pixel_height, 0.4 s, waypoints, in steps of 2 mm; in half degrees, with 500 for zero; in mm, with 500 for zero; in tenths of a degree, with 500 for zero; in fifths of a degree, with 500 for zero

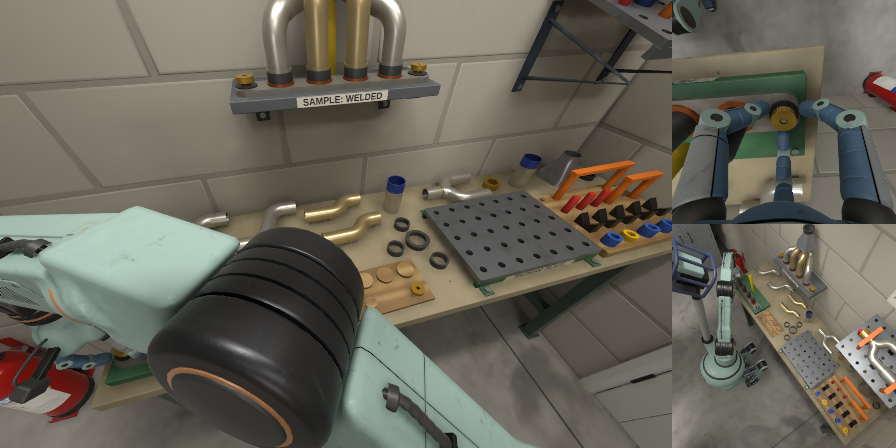R -373 453 154, 0 100 0, -94 0 34, 39, tips 0 -27 147, 24 14 146, -24 13 146. Base. Head -14 45. Camera 1259, 0 70 71, 100 0 0

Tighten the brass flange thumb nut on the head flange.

R122345403500491500494t500505500i497498500m504498500 B500500500
